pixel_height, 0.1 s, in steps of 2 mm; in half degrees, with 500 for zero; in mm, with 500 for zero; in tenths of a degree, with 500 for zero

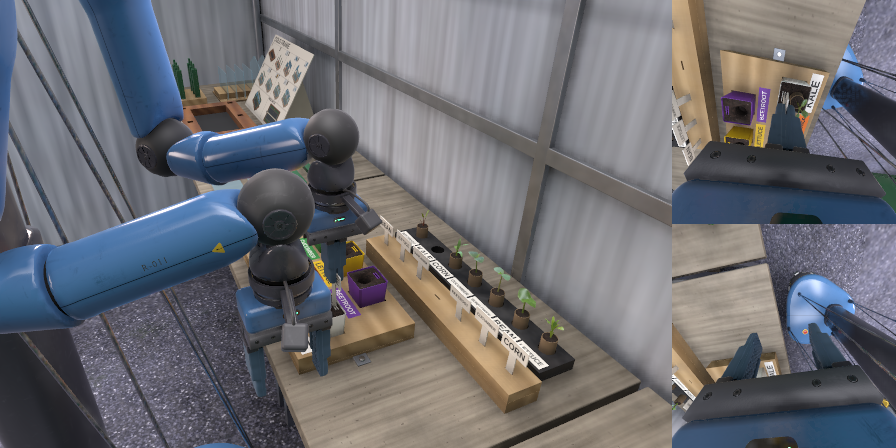R -61 455 431, 0 100 0, -92 0 -40, 67. L -9 463 646, 0 100 0, -92 0 -40, 1. Base. Camera 1457, -1 50 86, 100 1 0

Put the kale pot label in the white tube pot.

R289370501 L334270497500500500499 B500500500
